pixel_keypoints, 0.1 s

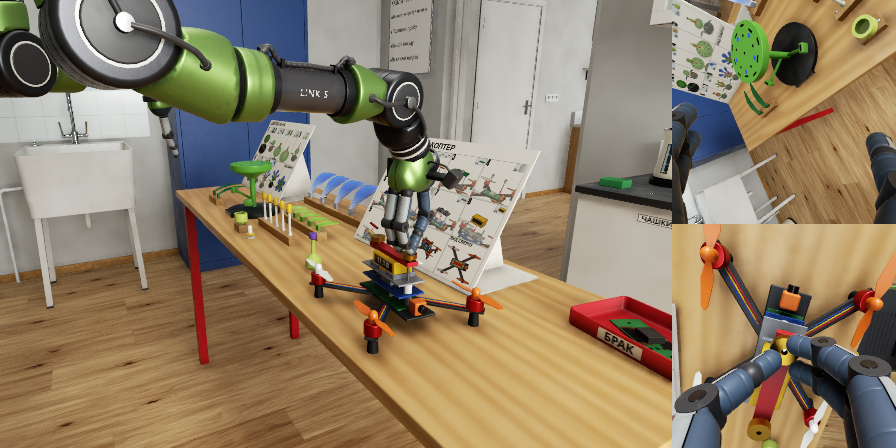R 117 30 724, -1 96 27, -70 19 -69, 4, tips 0 -10 145, 12 11 146, -12 10 147. L -390 -247 1173, 22 48 85, -21 87 -44, 126, tips 0 75 145, 12 -74 147, -12 -74 147. Base. Camera 1148, -1 -96 -27

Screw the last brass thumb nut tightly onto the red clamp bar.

R577414498582520512562531484t500479501i500511500m500511500 L325307500340391500360325500 B500500500
